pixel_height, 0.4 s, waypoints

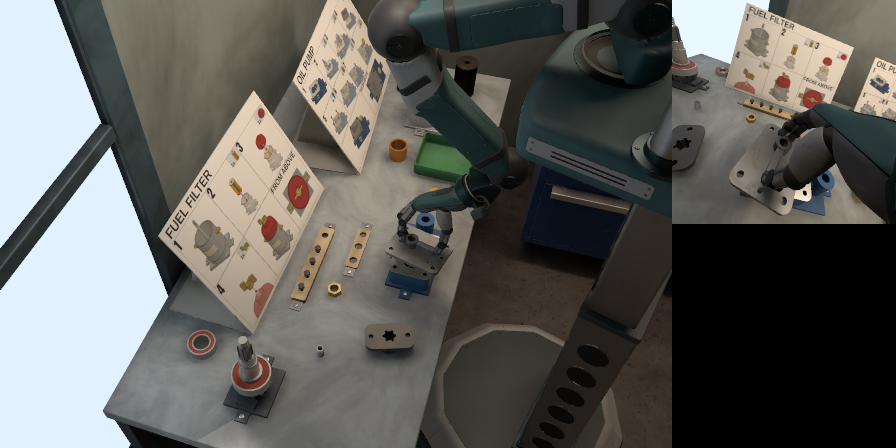R 146 1080 841, -19 93 -32, -86 0 51, 58, tips 15 11 124, 25 84 126, 6 85 126. Camera 1207, -2 77 64, 100 2 0

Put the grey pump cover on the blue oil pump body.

R424239126500502500485t502523496i498489499m501487497
